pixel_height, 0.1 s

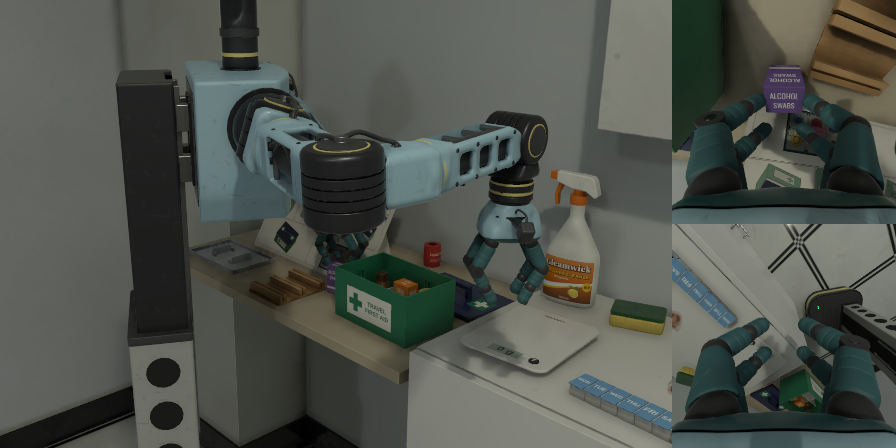R 239 417 986, 0 100 0, -100 0 -6, 29, tips 19 -23 131, 19 23 131, -19 23 131, -19 -23 131. L 16 595 1585, 9 99 13, -84 0 55, 36, tips 19 26 130, 19 -26 131, -19 -22 130, -19 22 130. Base. Camera 669, 0 31 95, 100 0 0

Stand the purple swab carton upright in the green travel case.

R503289252500500500501i500500500m500500500r500500500 L342259074500500500482t500469486i500545474m500541475r500459475 B500500500
